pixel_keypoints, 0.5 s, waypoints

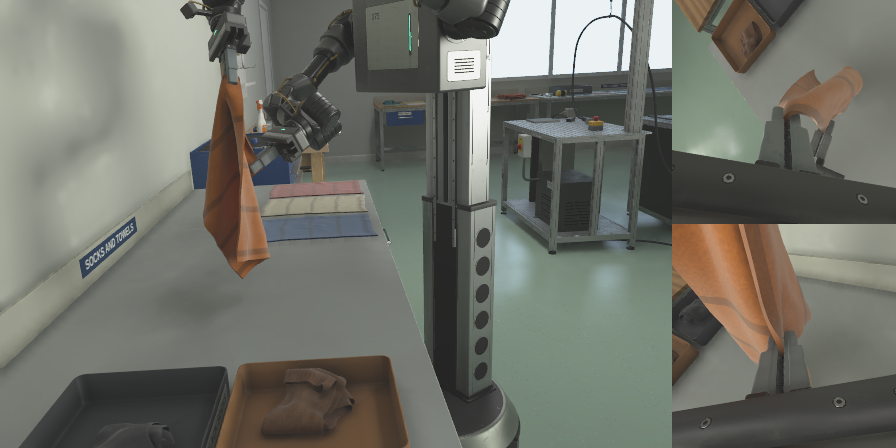R -179 -123 1207, -68 63 -37, -60 -19 78, 3. L -211 -290 1128, 14 95 -28, -48 31 82, 3. Base. Camera 1321, -5 -96 -27

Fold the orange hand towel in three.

R443359531408405531403402524 L401217514395292505397285508 B500500500
